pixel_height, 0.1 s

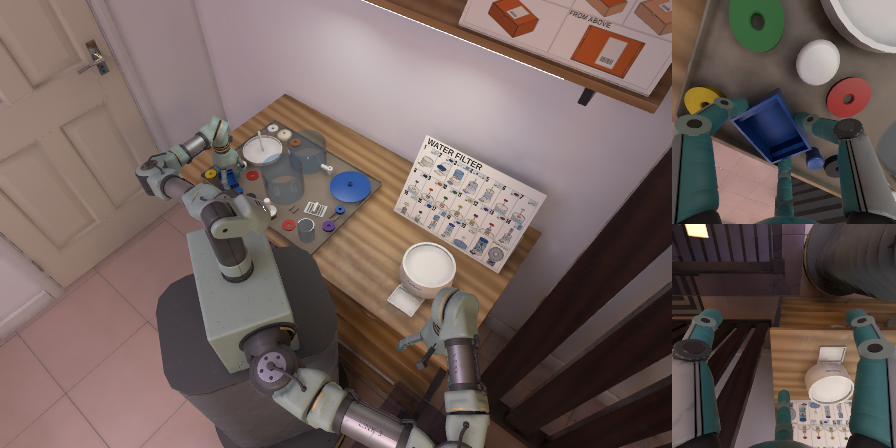R 222 1029 365, 0 100 0, -35 0 94, 142, tips 0 -82 147, 71 41 147, -71 41 147. L -423 1241 1129, 0 100 0, 90 0 43, 69, tips 0 22 146, 47 -26 147, -46 -26 147. Base. Camera 1268, -1 81 59, 100 2 0

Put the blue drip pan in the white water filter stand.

R434351239500500500500 L229171053500500500485t500492497i485507499m515507499 B500500500
